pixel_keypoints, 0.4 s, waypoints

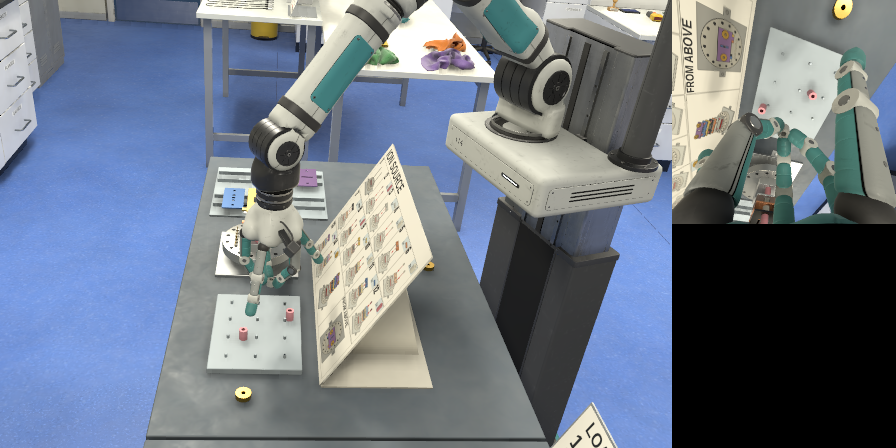R -113 94 1166, -8 87 49, -84 -33 43, 10, tips 0 -13 146, 96 -31 143, 7 11 146, -8 11 146, -100 -33 140. Base. Camera 793, 8 -86 -50

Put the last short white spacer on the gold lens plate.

R433435527434528527428521526t500508496i505498497m495494496r503494497l500500501
